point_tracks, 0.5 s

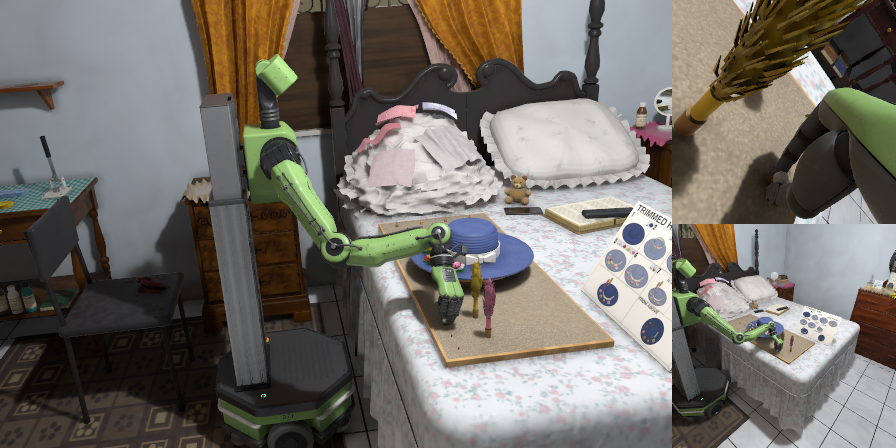R 295 253 1597, -14 94 31, 25 34 -91, 2, tips 15 34 124, 16 59 124, 6 44 70, -10 40 62. Base. Camera 872, -7 -93 -36
0: (454.6, 276.7, 1.560)
1: (443.6, 315.6, 1.607)
2: (447.1, 319.6, 1.587)
3: (0.015, 0.034, 0.124)
4: (0.016, 0.059, 0.124)
5: (0.006, 0.044, 0.070)
6: (-0.010, 0.040, 0.062)
base: (0.000, 0.000, 0.000)

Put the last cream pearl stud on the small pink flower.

0: (453.3, 267.5, 1.562)
1: (442.6, 306.9, 1.608)
2: (445.6, 310.4, 1.590)
3: (0.016, 0.041, 0.122)
4: (0.017, 0.052, 0.122)
5: (0.006, 0.044, 0.064)
6: (-0.010, 0.041, 0.058)
